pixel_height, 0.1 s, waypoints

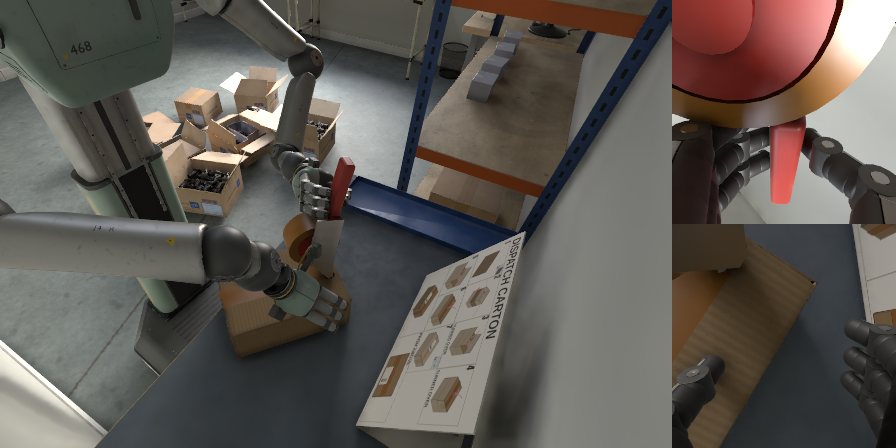R -18 642 384, 39 89 24, 81 -20 -55, 91, tips 0 -56 145, 23 53 147, 0 53 146, -23 53 147. L 10 459 504, 38 -32 -87, 92 21 33, 16, tips 0 18 144, 23 -15 146, 0 -15 146, -23 -15 145. Base. Camera 776, 3 72 70, 100 -4 0

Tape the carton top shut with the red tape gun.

R316307124497501498499t500501501i500501500m500499500r500500500 L358201307494500516485t500471485i500520491m500517493r500514494 B500500500
